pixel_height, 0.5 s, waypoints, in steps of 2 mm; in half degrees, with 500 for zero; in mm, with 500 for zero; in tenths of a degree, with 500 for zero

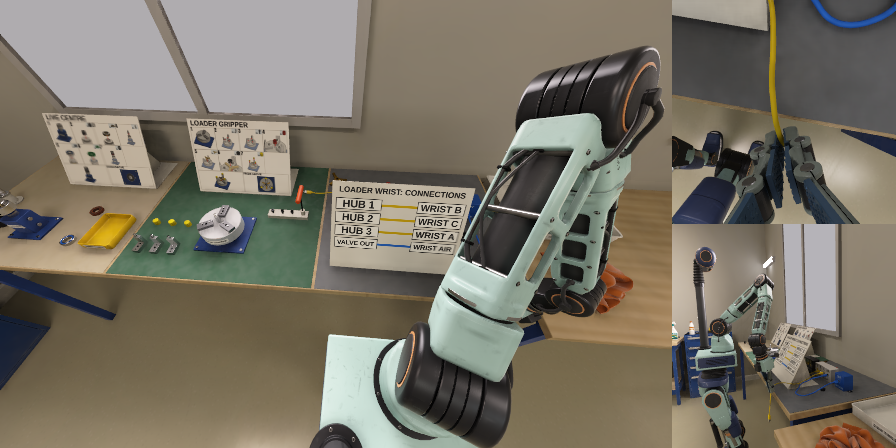R 426 680 225, -7 97 24, 94 -1 35, 4. Base. Camera 1559, 0 79 62, 100 0 0

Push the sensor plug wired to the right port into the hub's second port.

R491283469494429491496 B500500500
